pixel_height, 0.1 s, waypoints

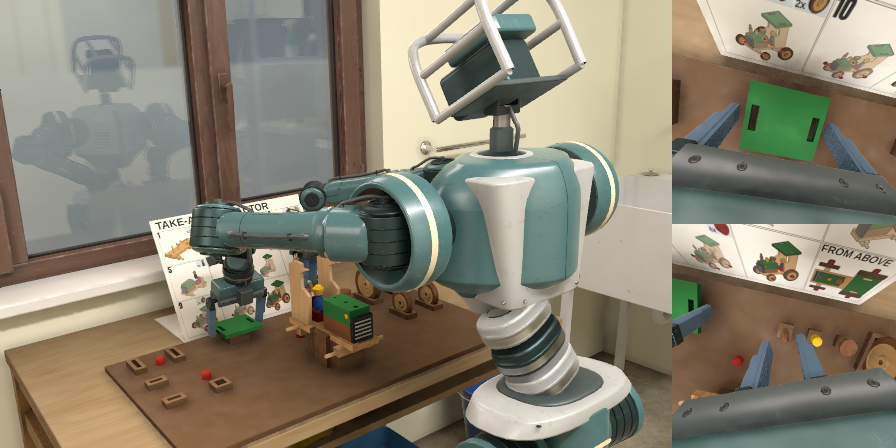R -91 532 1542, -12 99 7, 49 0 87, 32. L -255 596 1433, -14 97 20, 81 0 59, 110. Base. Camera 640, -1 25 97, 100 4 0

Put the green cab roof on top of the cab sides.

R307278109 L235324042499501499472
